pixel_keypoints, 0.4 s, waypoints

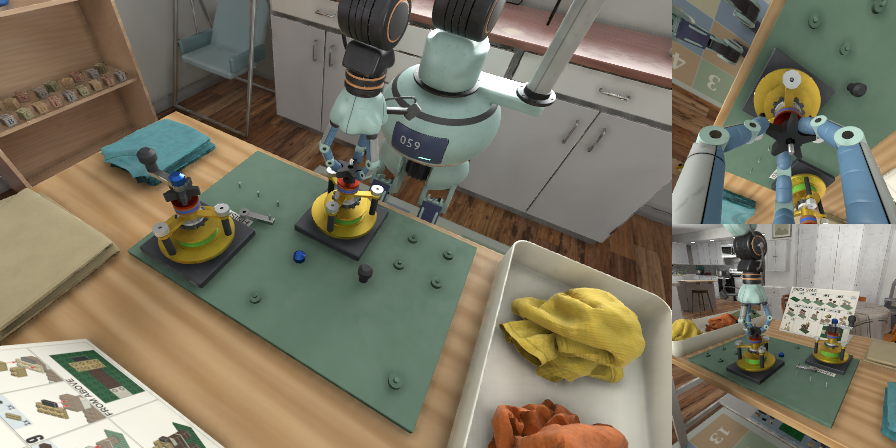R 29 -111 616, -8 66 75, -44 65 -62, 37, tips 0 -28 147, 23 13 147, -22 13 146. Base. Camera 553, 8 -66 -75

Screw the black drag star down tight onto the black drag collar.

R517319518522393525500429489t500483499i516510499m485509500 B500500500
